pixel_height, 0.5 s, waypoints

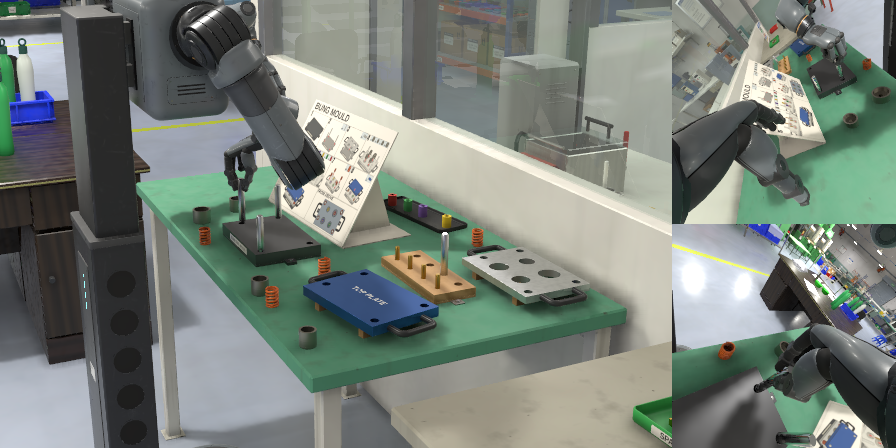R -234 700 2291, -3 100 2, -85 -4 53, 6, tips 17 34 123, 24 57 124, 6 56 124, -13 42 57. L -211 576 2653, 0 100 -1, -64 1 77, 96, tips 17 13 122, 29 -106 123, 6 -107 125, -18 -107 121. Base. Camera 828, 0 33 94, 100 1 0

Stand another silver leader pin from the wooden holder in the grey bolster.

R240189116500500501494t502522492i499487495m500488494r500499501 L258101253 B500500500
